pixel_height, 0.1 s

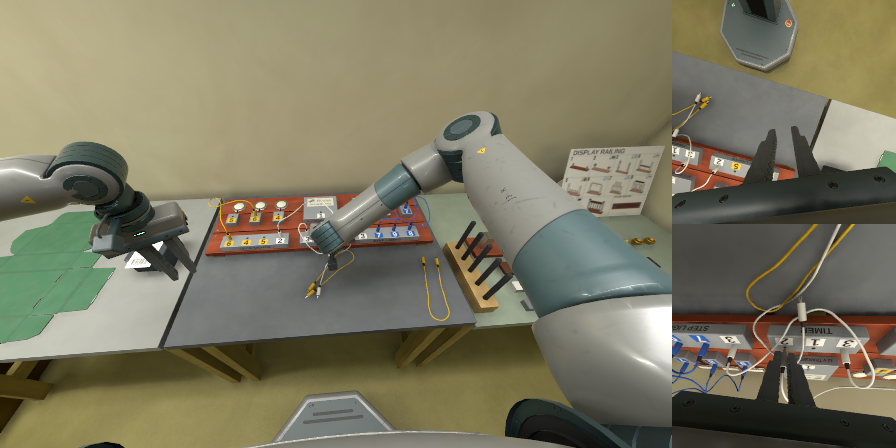R -1 596 531, 6 70 71, -99 -2 11, 11. L -348 442 273, 0 100 0, -87 0 -49, 26. Base. Camera 684, 0 73 69, 100 0 0

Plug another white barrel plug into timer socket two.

R334232076499500499489 B500500500
